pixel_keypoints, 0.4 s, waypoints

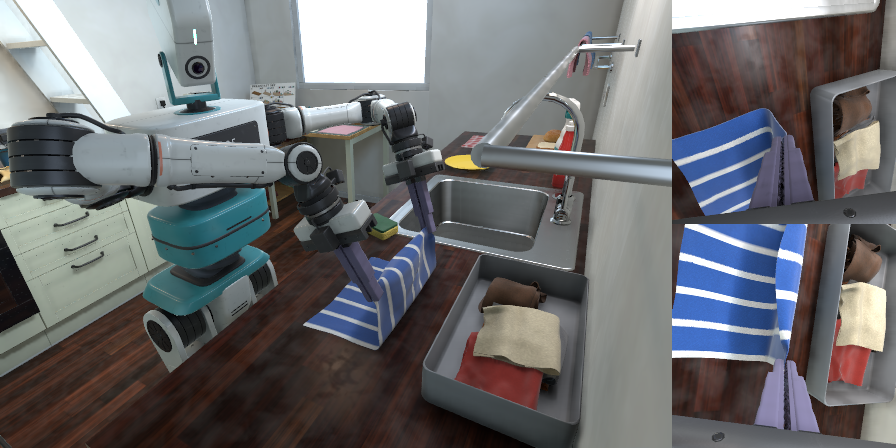R 64 119 682, 48 81 34, 76 -19 -63, 3. L 211 9 894, 26 96 3, 76 -18 -62, 2. Base. Camera 1444, -6 -90 -44

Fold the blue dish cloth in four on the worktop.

R486522535509602540522601537 L563434525579507528568509532 B500500500
